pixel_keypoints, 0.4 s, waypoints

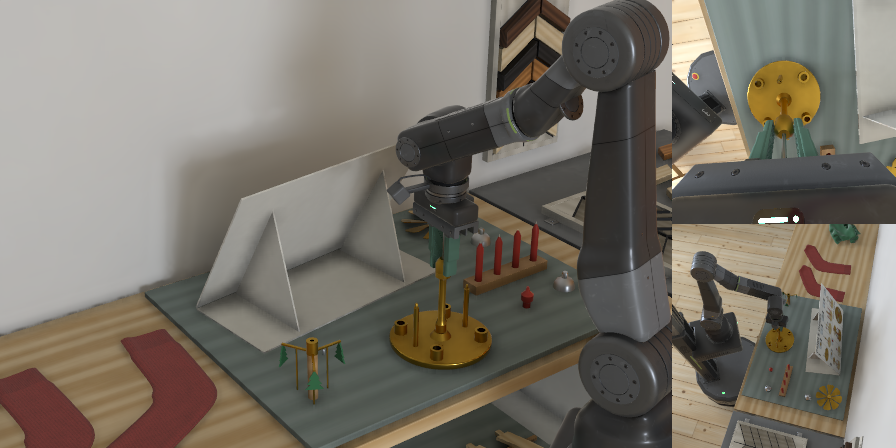R 172 64 1748, 1 90 44, -52 -37 77, 25. Camera 1806, -1 -90 -44

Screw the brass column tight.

R608457500605562505607553496
